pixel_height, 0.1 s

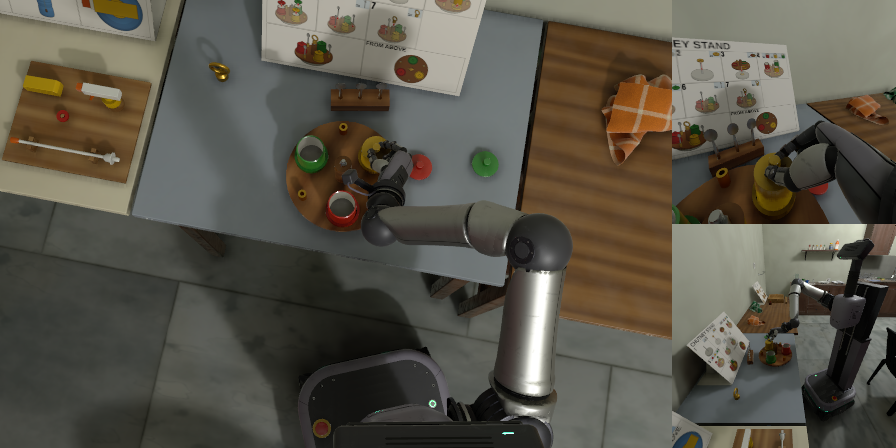R 74 1290 402, -41 69 60, 81 -3 58, 4, tips 13 27 105, 13 50 106, 5 37 54, -8 35 48. Base. Camera 1411, 0 98 20, 100 0 0

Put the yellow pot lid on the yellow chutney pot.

R378149119500500500496t501507498i502492497m500500500r500500500 B500500500
